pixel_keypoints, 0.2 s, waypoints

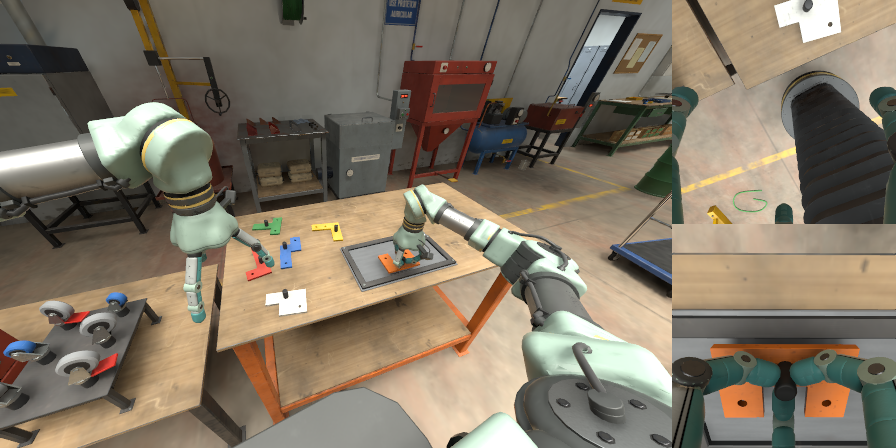R 224 128 752, -1 79 61, -98 -13 15, 10, tips 0 -12 132, 12 7 132, -12 6 133. L -208 94 418, 0 81 58, 91 -24 34, 142, tips 0 82 147, 71 -41 147, -71 -41 147. Base. Head -24 35. Camera 582, 0 -81 -58

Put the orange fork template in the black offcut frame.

R573516507568557506562555504t500517486i476487477m524487476 L366495500
